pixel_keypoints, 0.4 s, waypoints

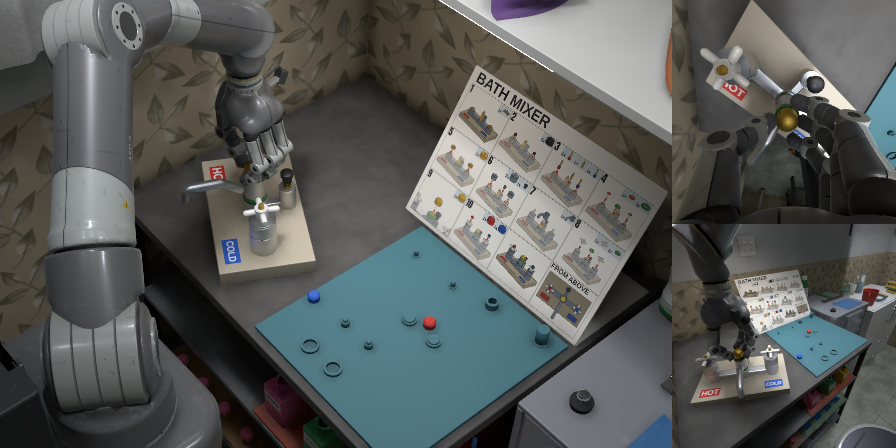R -151 -108 1815, -1 70 71, 76 46 -45, 25, tips 0 -22 175, 30 16 176, 0 27 179, -30 15 176. Base. Camera 1343, 0 -71 -71

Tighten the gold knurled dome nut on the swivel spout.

R412328500414399500418416500t500510497i500499500m500485496r500499500 B500500500
